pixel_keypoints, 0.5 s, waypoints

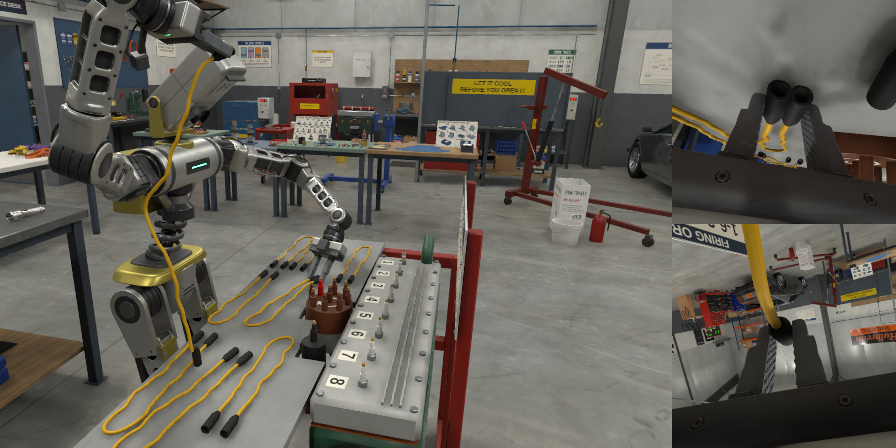R -212 -321 883, 58 17 79, -77 -19 61, 16. L -61 167 1508, -37 88 -30, 83 17 -53, 33. Base. Camera 610, 2 -96 -28

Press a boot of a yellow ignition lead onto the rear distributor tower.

R330190500389239505382240494 L494528501486580503474575499 B500500500
